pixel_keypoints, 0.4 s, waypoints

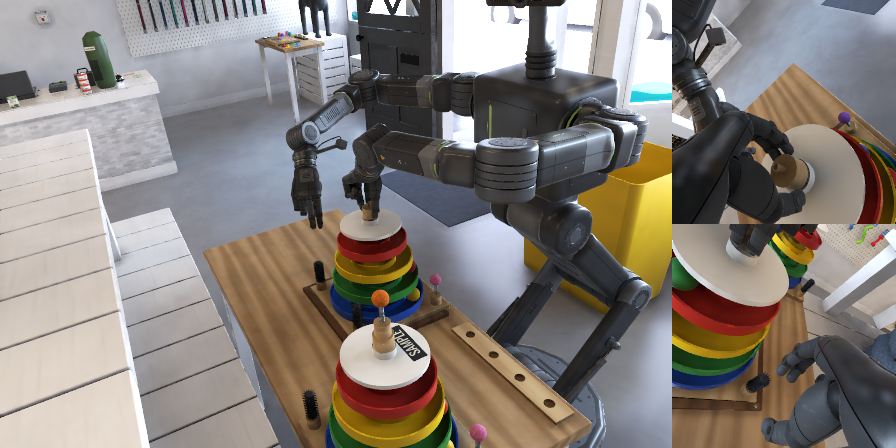R -51 -15 1380, 10 87 48, 3 48 -88, 49, tips 15 15 124, 23 79 125, 6 79 125, -10 41 66, -21 39 60. L 81 -36 1240, 10 88 47, 31 42 -85, 39, tips 16 -19 125, 24 -73 126, 6 -73 125, -10 -40 62, -22 -39 56. Base. Camera 845, -10 -87 -48

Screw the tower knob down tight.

R474429501t500500500i500500500m500500500r500500500l500500500 L529406500543478507522472493t500500500i500500500m500500500r500500503l501500503 B500500500
